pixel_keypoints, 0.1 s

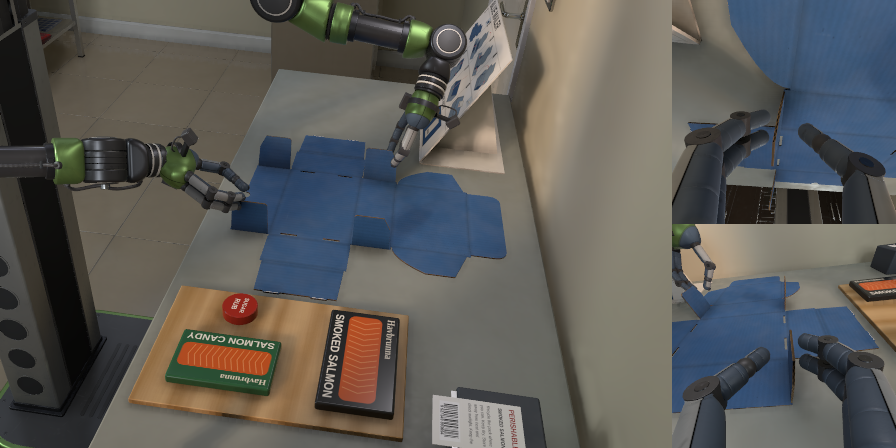R -179 -57 1202, 90 40 16, -12 58 -80, 28, tips 0 -23 145, 12 22 147, -12 22 147. L 126 -145 1379, -37 73 58, -12 58 -81, 28, tips 0 23 145, 12 -22 147, -12 -22 147. Base. Camera 757, 7 -81 -59

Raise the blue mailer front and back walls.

R339414502403441502396466498t500500500i500500500m500500500 L584325500559406498560386502t500501500i500499500m500501500 B500500500
